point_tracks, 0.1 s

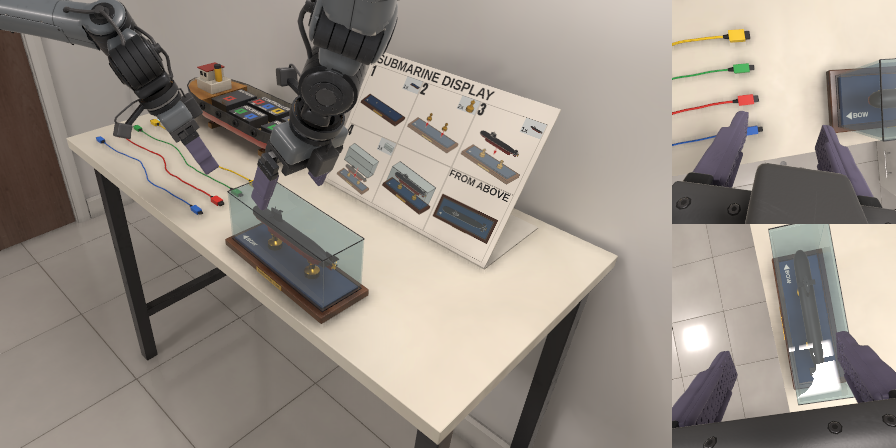R -67 -56 818, -30 56 77, 75 -37 56, 94. L -248 -124 1050, 38 68 63, 46 45 -77, 66. Base. Camera 636, 2 -82 -57
0: (311.2, 128.2, 0.725)
1: (256.7, 198.1, 0.787)
2: (318.7, 172.2, 0.850)
10: (165.7, 104.6, 0.975)
11: (208.9, 165.2, 1.017)
12: (196.2, 148.7, 1.083)
base: (0.000, 0.000, 0.000)

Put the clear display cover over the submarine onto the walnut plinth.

0: (311.1, 131.3, 0.722)
1: (256.5, 201.2, 0.784)
2: (318.6, 175.0, 0.847)
10: (165.7, 104.5, 0.975)
11: (208.9, 165.1, 1.017)
12: (196.2, 148.5, 1.083)
